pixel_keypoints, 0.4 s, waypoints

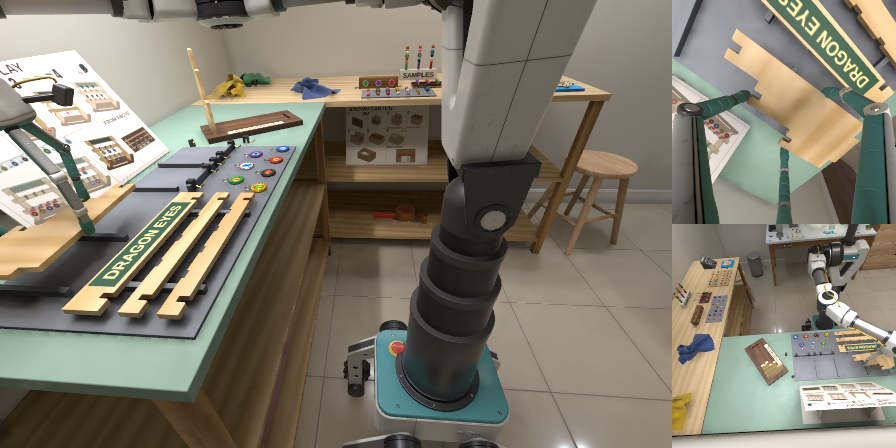R -435 -10 486, 4 82 57, 8 57 -82, 120, tips 0 -63 200, 62 35 200, -56 33 200. Base. Camera 1143, -5 -82 -58

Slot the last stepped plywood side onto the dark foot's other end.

R242321658272413589258447644t501505500i476493500m520495500 B500500500
